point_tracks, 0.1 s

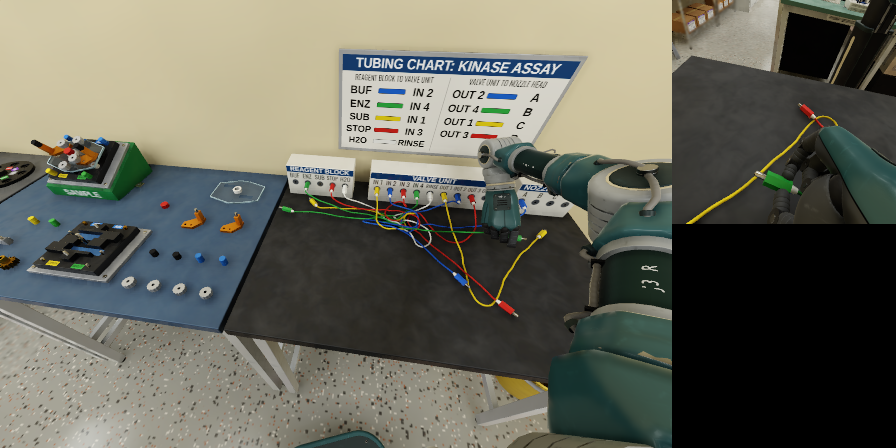R 441 41 633, 41 69 59, -36 72 -60, 1, tips 18 35 106, 19 58 107, 6 45 62, -10 43 56, -22 42 50. Base. Head -12 46. Camera 532, 0 -69 -72
0: (508.2, 204.5, 0.561)
1: (507.5, 236.0, 0.639)
2: (507.9, 242.4, 0.626)
3: (0.018, 0.035, 0.106)
4: (0.019, 0.058, 0.107)
5: (0.006, 0.045, 0.062)
6: (-0.010, 0.043, 0.056)
7: (-0.022, 0.042, 0.050)
base: (0.000, 0.000, 0.000)
head: (-0.202, 0.804)

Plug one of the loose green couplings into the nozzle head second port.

0: (507.9, 203.0, 0.563)
1: (508.0, 234.7, 0.640)
2: (508.6, 240.6, 0.628)
3: (0.019, 0.043, 0.102)
4: (0.020, 0.051, 0.103)
6: (-0.011, 0.043, 0.055)
7: (-0.022, 0.041, 0.051)
